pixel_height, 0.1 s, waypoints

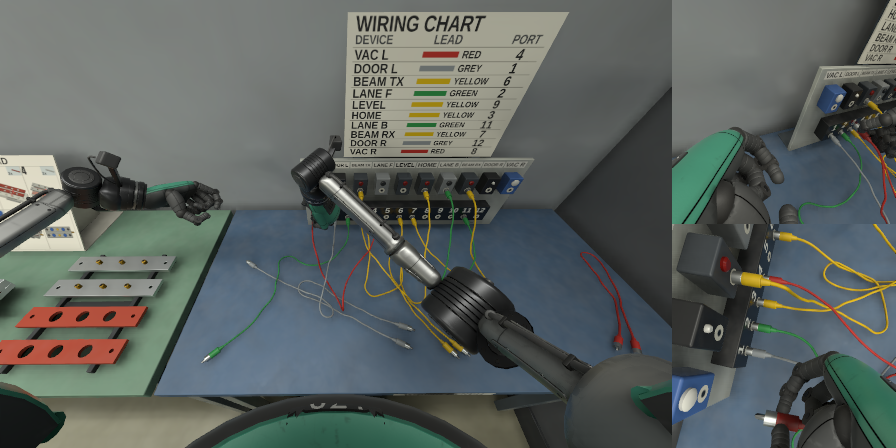R -64 415 453, -55 66 51, 74 67 -8, 3, tips 18 33 108, 22 55 110, 7 45 62, -10 43 55, -22 42 50. L -289 371 392, 73 65 -22, -24 -5 -97, 11, tips 18 -28 106, 17 -65 108, 6 -43 74, -10 -40 66, -21 -39 60. Base. Head 0 45. Camera 595, 0 72 70, 100 0 0

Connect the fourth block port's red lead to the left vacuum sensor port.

R313208173501500500497t501511493i500486491m500500501r500500500l501499501 L215214224500500500501t500500501i500500500m500500500r500500499l500500500 B500500500 E500499
